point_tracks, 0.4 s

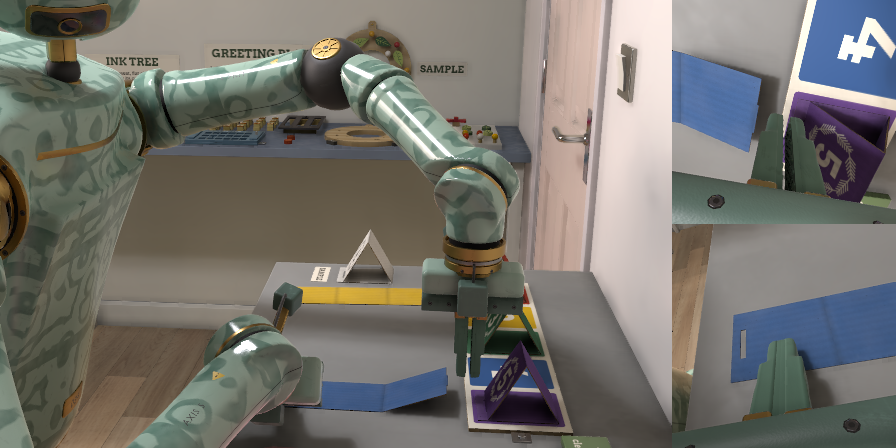R -64 194 1061, 7 30 95, 100 3 -8, 0. L 153 162 1058, 0 96 29, 99 4 -11, 4. Base. Camera 1200, 0 -96 -29
0: (265.1, 376.4, 0.946)
1: (271.0, 390.8, 1.061)
2: (288.2, 391.5, 1.060)
10: (472.0, 265.4, 1.023)
11: (477.8, 364.0, 1.057)
12: (456.5, 362.9, 1.060)
base: (0.000, 0.000, 0.000)

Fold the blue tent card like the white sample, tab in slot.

0: (265.7, 379.3, 0.948)
1: (271.1, 394.7, 1.062)
2: (288.3, 395.5, 1.061)
10: (471.7, 269.7, 1.025)
11: (478.7, 368.0, 1.059)
12: (455.0, 366.9, 1.061)
